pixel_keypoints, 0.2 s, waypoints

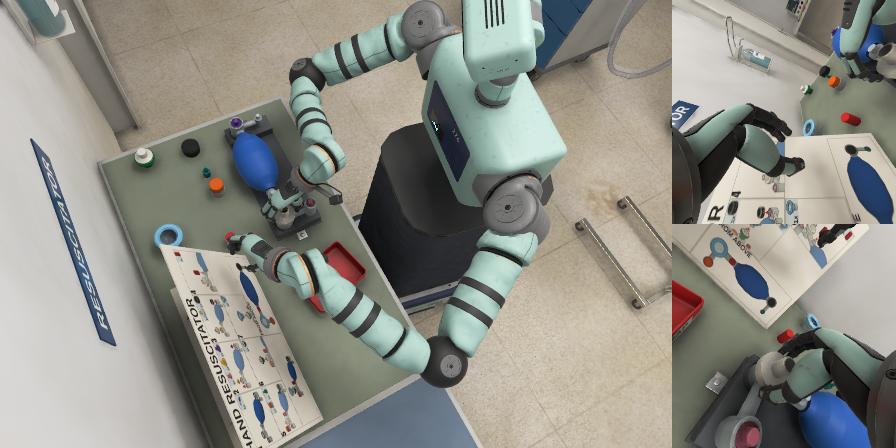R -123 -27 1166, -8 37 92, -92 33 -22, 50, tips 15 9 104, 21 71 105, 6 71 106. L -189 70 1001, -51 37 78, 62 78 3, 35, tips 13 -16 105, 20 -63 105, 5 -63 105. Base. Camera 1156, 8 -38 -92

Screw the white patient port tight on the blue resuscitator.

R447449501459465505436498496t498494500i500505500m500505500 L430519500t500500500i500500500m500500500 B500500500
